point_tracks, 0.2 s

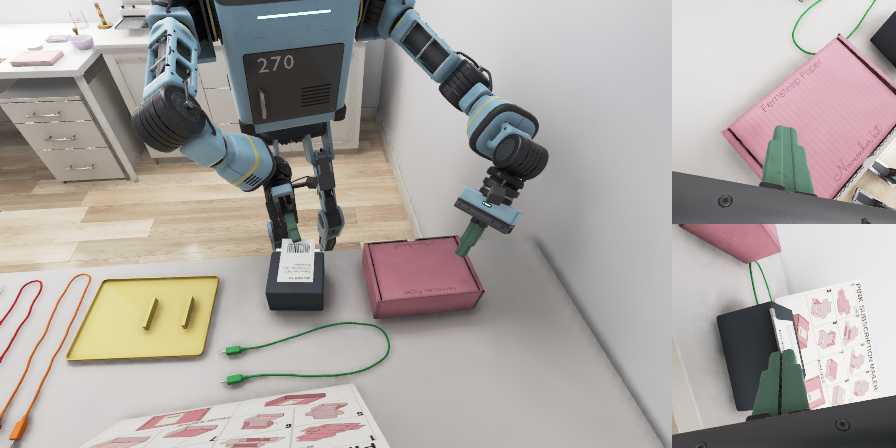R -93 33 795, 33 80 -50, 1 -53 -85, 0. L 261 54 703, -40 86 31, -68 -51 53, 0. Base. Camera 693, 1 -67 -74
0: (282.0, 198.0, 0.855)
1: (295.4, 239.4, 0.803)
2: (294.6, 235.1, 0.786)
10: (493.1, 197.9, 0.665)
11: (457.2, 246.7, 0.708)
12: (465.7, 252.0, 0.698)
base: (0.000, 0.000, 0.000)

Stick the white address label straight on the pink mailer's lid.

0: (281.9, 197.4, 0.853)
1: (295.3, 238.8, 0.802)
2: (294.5, 234.5, 0.785)
10: (493.2, 197.8, 0.665)
11: (457.3, 246.7, 0.708)
12: (465.8, 252.0, 0.698)
